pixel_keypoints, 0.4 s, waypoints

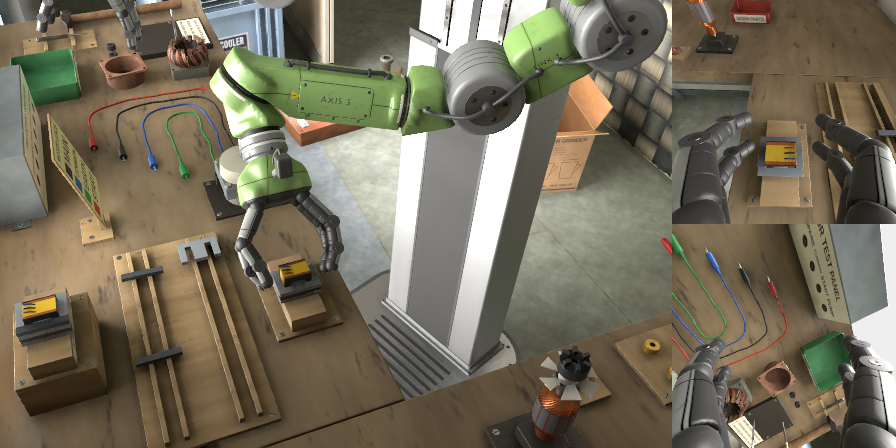R -418 -332 1124, -20 76 61, -98 -16 -12, 126, tips 18 -74 147, 18 74 147, -18 74 147, -18 -74 147. L -51 59 846, 26 97 -5, -94 23 -26, 69, tips 18 42 146, 18 -43 146, -18 -43 147, -18 43 147. Base. Camera 695, 0 -73 -68

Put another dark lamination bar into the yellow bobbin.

R253121500 L381442451368598447443568449t500500500i500500500m500500500r500500500
